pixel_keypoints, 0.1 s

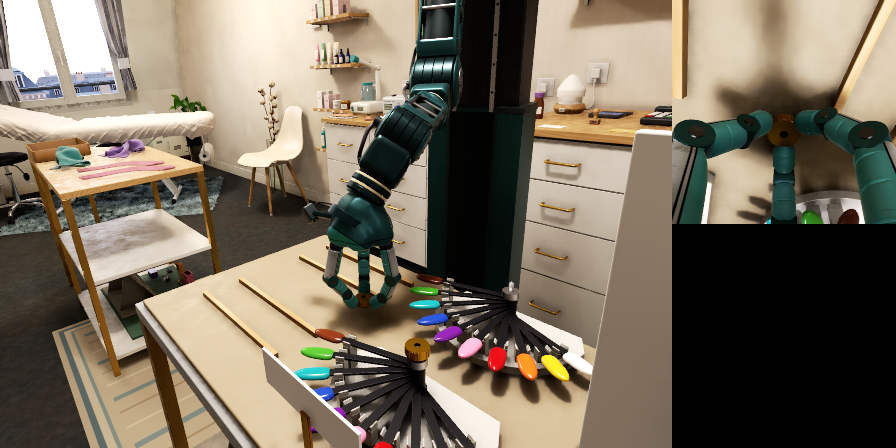R 42 109 654, 6 93 35, 90 -20 38, 21, tips 0 -19 152, 16 9 152, -16 9 152. Base. Camera 377, -6 -93 -35

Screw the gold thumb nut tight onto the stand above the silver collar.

R523490498520604502534598493t500503499i495497497m506496497 B500500500
